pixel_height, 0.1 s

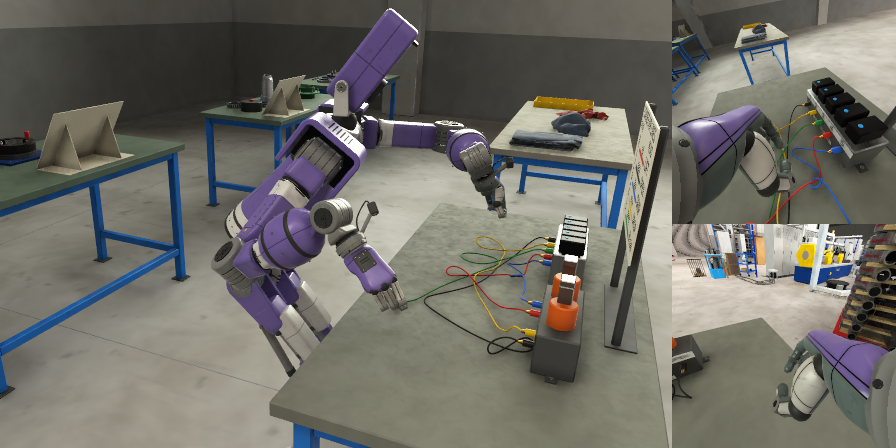R 140 561 1051, 47 87 16, 32 0 -95, 10, tips 18 29 106, 18 65 108, 6 43 74, -10 40 66. L 494 559 1580, 34 92 -21, -33 -10 -94, 10, tips 18 -29 106, 17 -65 108, 7 -43 74, -10 -40 66. Base. Camera 739, 1 35 94, 100 -3 0

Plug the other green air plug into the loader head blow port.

R397303178t500500500i500500500m500500500r500500500 L503217180500500500501t500500500i500500500m500500500r500500500 B491469487
